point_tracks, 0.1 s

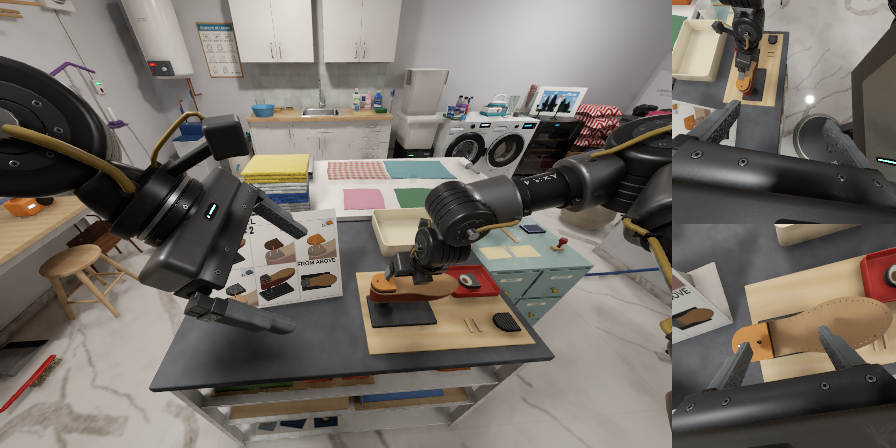R 186 134 597, -3 46 89, 100 -4 5, 88. L -54 54 259, 64 51 57, -1 75 -66, 110. Base. Camera 664, 0 -80 -60
0: (421.9, 259.2, 0.490)
1: (384.9, 274.3, 0.594)
2: (424.8, 272.3, 0.600)
10: (181.2, 214.2, 0.191)
11: (278.4, 329.3, 0.216)
12: (295.8, 226.7, 0.302)
base: (0.000, 0.000, 0.000)

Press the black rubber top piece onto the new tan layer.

0: (449.3, 260.1, 0.482)
1: (406.9, 274.9, 0.586)
2: (447.2, 272.8, 0.592)
10: (182.1, 214.1, 0.191)
11: (279.0, 329.3, 0.217)
12: (296.2, 226.7, 0.302)
